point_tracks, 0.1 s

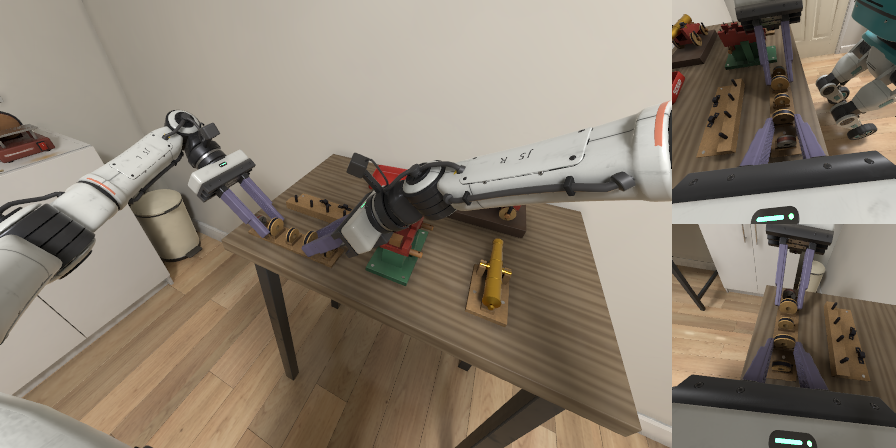R -39 36 529, -64 31 70, 48 -55 68, 38. L -141 1 574, 66 74 13, -48 55 -68, 38. Base. Head 22 39. Camera 389, 0 -78 -63
0: (357.6, 222.3, 0.444)
1: (307.2, 250.1, 0.509)
2: (322.9, 232.5, 0.549)
10: (229.7, 181.3, 0.558)
11: (260.3, 231.3, 0.554)
12: (277.8, 216.4, 0.594)
base: (0.000, 0.000, 0.000)
head: (0.384, 0.682)

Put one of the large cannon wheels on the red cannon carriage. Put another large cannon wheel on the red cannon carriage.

0: (357.8, 219.9, 0.441)
1: (312.5, 242.2, 0.519)
2: (317.9, 236.2, 0.532)
10: (228.9, 178.8, 0.554)
11: (261.3, 227.8, 0.553)
12: (276.1, 215.4, 0.586)
head: (0.385, 0.682)
